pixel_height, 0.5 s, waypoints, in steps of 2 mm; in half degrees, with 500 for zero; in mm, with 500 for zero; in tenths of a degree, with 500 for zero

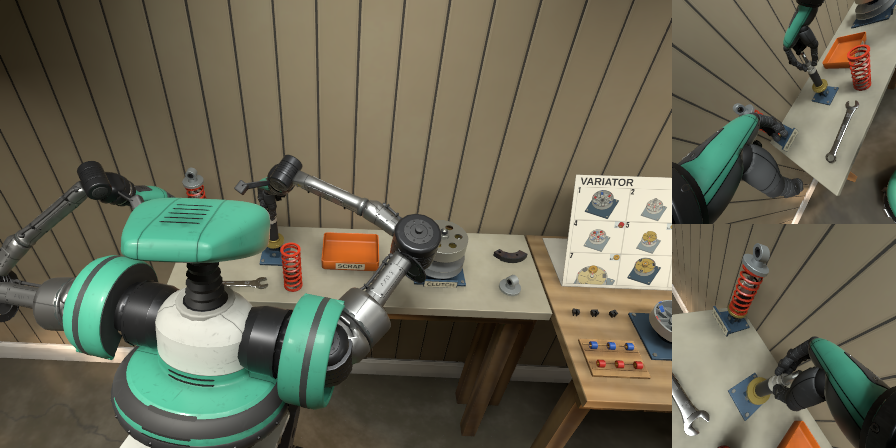R -171 827 985, -3 100 1, -42 -2 91, 14, tips 15 32 124, 23 58 125, 7 63 125, -10 43 56, -22 42 51. L -416 783 879, 1 100 0, -56 0 -83, 70, tips 15 -5 125, 24 -89 125, 6 -90 125, -10 -40 66, -22 -39 59. Base. Camera 1812, 0 66 75, 100 -1 0

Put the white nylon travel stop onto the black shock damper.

R269212493500500500508t500495500i500506500m500506500r500500500l500500500 L161225515500500500501t500500500i500500500m500500500r500500500l500500500 B500500500
